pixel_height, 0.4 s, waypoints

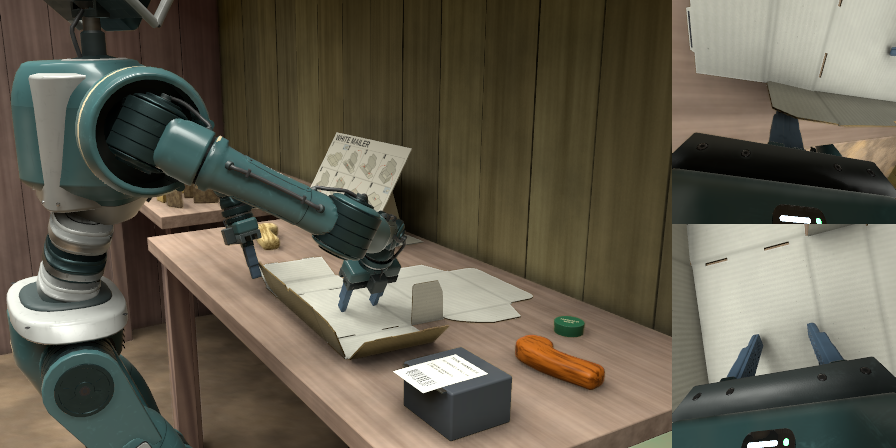R 40 525 1395, -23 86 46, 89 0 45, 63. L -186 498 1513, 27 95 -18, 36 -27 -89, 0. Base. Camera 543, 0 25 97, 100 1 0

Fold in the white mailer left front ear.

R357307006498500500501 L285271045500501500500 B500500500
